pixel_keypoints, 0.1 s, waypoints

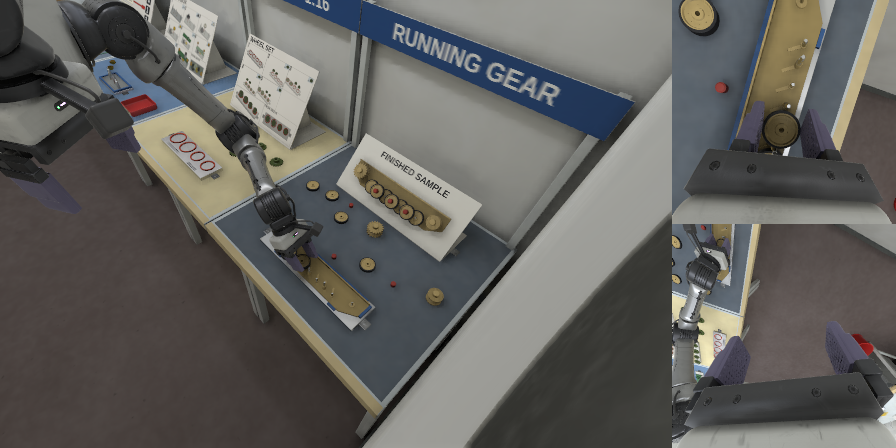R -281 -64 380, 1 62 78, -26 76 -60, 94. L -85 96 884, 41 81 41, -62 58 -53, 46. Base. Camera 799, 5 -65 -76

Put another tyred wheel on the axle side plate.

R178261499 L446501507461564511475545503 B500500500
